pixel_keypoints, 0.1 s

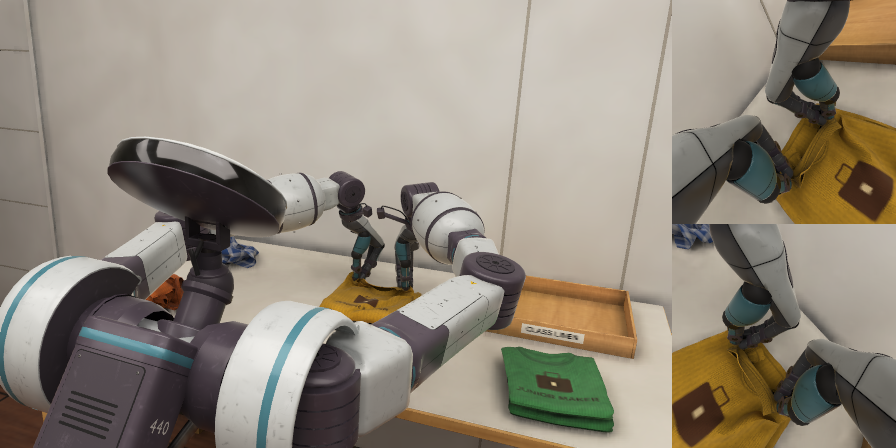R 185 159 1639, -3 100 0, 1 0 100, 0, tips 20 51 153, 31 63 155, 6 69 153. L 66 140 1688, -25 96 9, -71 -12 -69, 0, tips 20 -49 153, 29 -63 154, 6 -66 154. Base. Camera 1487, 3 -95 -30

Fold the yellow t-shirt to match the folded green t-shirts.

R567519501567586494566584511t501481500i500518500m500513501 L534511501518572496530573508t501518500i501479500m500484500 B500500500
